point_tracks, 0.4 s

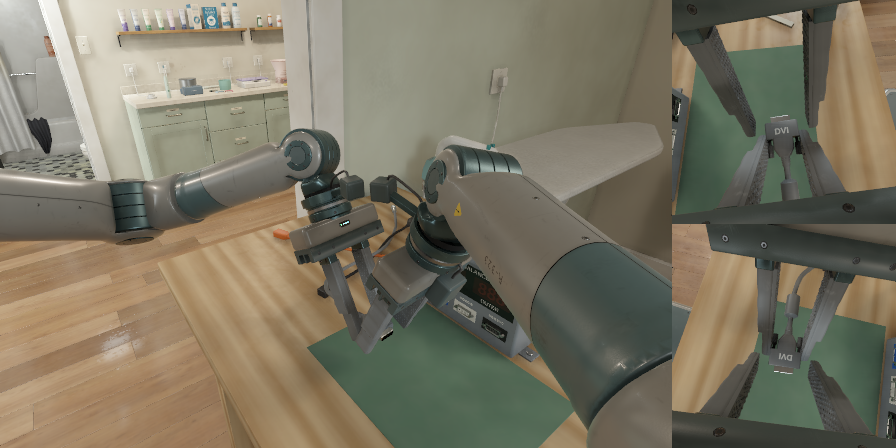R 68 145 543, -23 69 68, 76 -31 57, 64. L 49 145 568, 33 94 5, -77 30 -56, 39. Base. Camera 481, -2 -89 -46
0: (416.2, 275.7, 0.461)
1: (362.1, 342.5, 0.519)
2: (404.3, 314.6, 0.566)
10: (341.5, 245.6, 0.562)
11: (353.7, 332.7, 0.552)
12: (383.2, 314.5, 0.585)
base: (0.000, 0.000, 0.000)

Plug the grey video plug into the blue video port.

0: (418.3, 272.1, 0.456)
1: (363.6, 340.1, 0.514)
2: (405.8, 312.1, 0.562)
10: (341.0, 245.5, 0.563)
11: (355.9, 330.9, 0.555)
12: (380.4, 315.7, 0.583)
